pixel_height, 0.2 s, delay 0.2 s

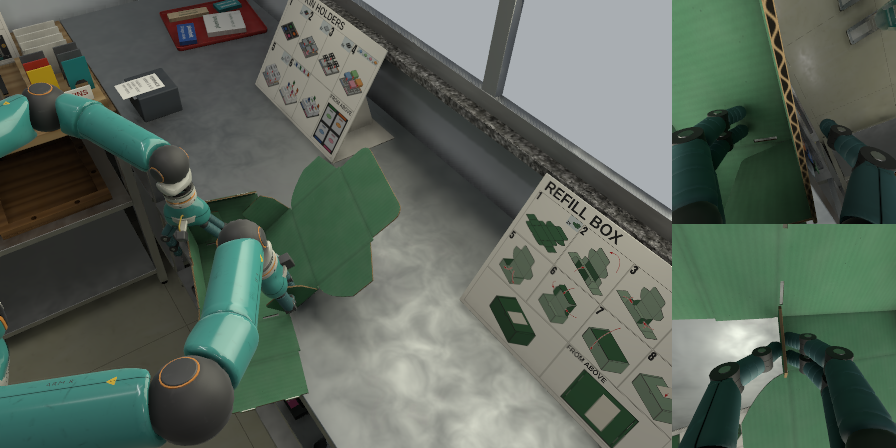R -93 876 668, 22 93 30, -39 -19 90, 0, tips 0 -9 145, 12 6 146, -12 6 146. L -292 933 832, 7 100 0, -100 7 -1, 81, tips 0 49 146, 12 -49 146, -12 -48 146. Base. Camera 948, 0 72 70, 100 0 0

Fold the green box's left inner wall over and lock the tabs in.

R273302058500502495501t500511495i500492496m500490496 L199251005500499504501t500500500i500501501m500500501
